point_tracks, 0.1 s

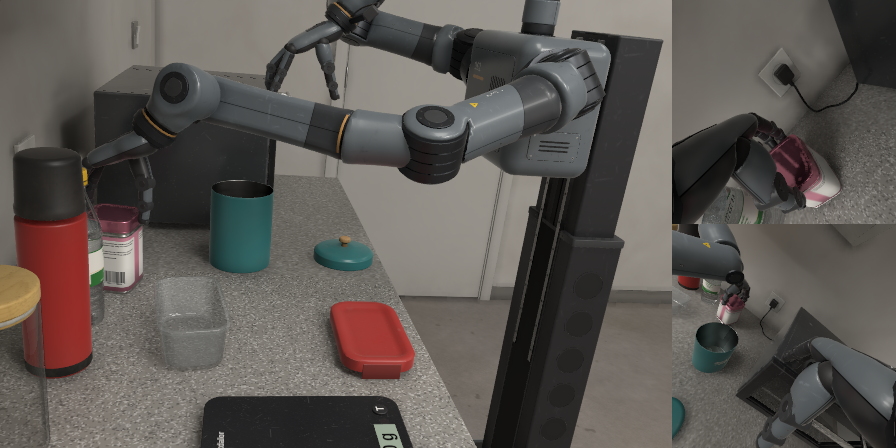R -61 -252 1211, -9 94 33, -99 -4 -16, 96, tips 17 -13 122, 29 106 124, 6 107 125, -18 107 121. L -336 -19 970, -12 96 26, 99 13 -3, 76, tips 17 -3 124, 28 -95 126, 6 -96 125, -17 -92 121. Camera 450, 9 -94 -33
0: (307.6, 24.2, 1.172)
1: (332.8, 92.4, 1.220)
2: (272.0, 87.8, 1.202)
3: (0.017, -0.013, 0.122)
4: (0.029, 0.106, 0.124)
5: (0.006, 0.107, 0.125)
6: (-0.018, 0.107, 0.121)
10: (116.1, 131.7, 0.939)
11: (144.8, 214.3, 0.969)
12: (83.1, 206.3, 0.972)
13: (0.017, -0.003, 0.124)
14: (0.028, -0.095, 0.126)
15: (0.006, -0.096, 0.125)
16: (-0.017, -0.092, 0.121)

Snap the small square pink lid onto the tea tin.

0: (306.8, 24.4, 1.171)
1: (332.1, 92.6, 1.220)
2: (271.3, 88.1, 1.201)
10: (115.6, 140.2, 0.942)
11: (140.1, 221.5, 0.972)
12: (88.2, 215.2, 0.975)
13: (0.020, -0.036, 0.121)
14: (0.027, -0.076, 0.127)
15: (0.006, -0.086, 0.125)
16: (-0.016, -0.088, 0.122)
